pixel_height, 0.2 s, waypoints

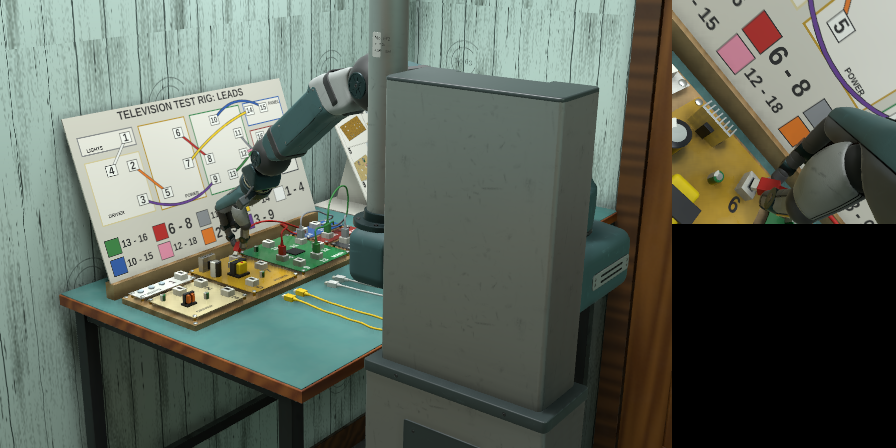R -199 638 1833, 10 98 16, -78 -2 62, 2, tips 15 34 125, 16 58 126, 7 44 65. Base. Camera 698, 0 31 95, 100 0 0

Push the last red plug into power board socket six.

R237242057500500500498t501509497i501491498m500500500 B500500500
